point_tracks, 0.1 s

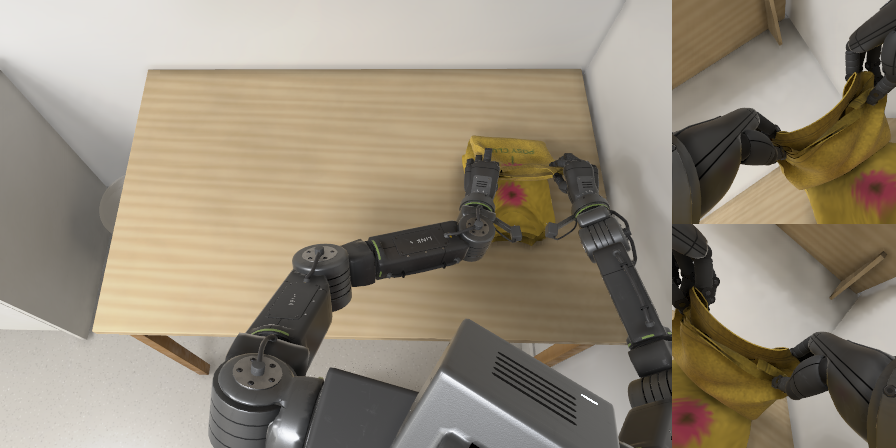R 455 -109 1113, -8 -26 96, -1 -97 -26, 2, tips 14 35 104, 20 49 107, 3 50 107, -11 40 102, -23 41 91. L 320 -107 1119, 29 -23 93, -7 96 27, 0, tips 5 -46 101, 19 -49 107, 3 -66 105, -10 -48 101, -24 -53 92. Base. Camera 1952, -4 -41 -91
0: (586.0, 180.7, 0.998)
1: (554.8, 175.3, 1.116)
2: (555.9, 164.6, 1.110)
3: (0.014, 0.035, 0.104)
4: (0.020, 0.049, 0.107)
5: (0.003, 0.050, 0.107)
6: (-0.011, 0.040, 0.102)
7: (-0.023, 0.041, 0.091)
10: (487.2, 180.6, 1.008)
11: (488.4, 175.9, 1.122)
12: (489.8, 166.4, 1.117)
13: (0.005, -0.046, 0.101)
14: (0.019, -0.049, 0.107)
15: (0.003, -0.066, 0.105)
16: (-0.010, -0.048, 0.101)
17: (-0.024, -0.053, 0.092)
base: (0.000, 0.000, 0.000)

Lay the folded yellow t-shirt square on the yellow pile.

0: (584.0, 191.6, 1.007)
1: (553.5, 181.8, 1.124)
2: (554.6, 172.4, 1.118)
3: (0.017, 0.065, 0.086)
4: (0.016, 0.027, 0.097)
5: (0.004, 0.038, 0.101)
6: (-0.011, 0.041, 0.102)
7: (-0.023, 0.042, 0.091)
10: (485.9, 191.1, 1.017)
11: (487.5, 183.0, 1.130)
12: (489.0, 173.7, 1.124)
13: (0.017, -0.071, 0.086)
14: (0.016, -0.026, 0.096)
15: (0.003, -0.060, 0.103)
16: (-0.010, -0.047, 0.101)
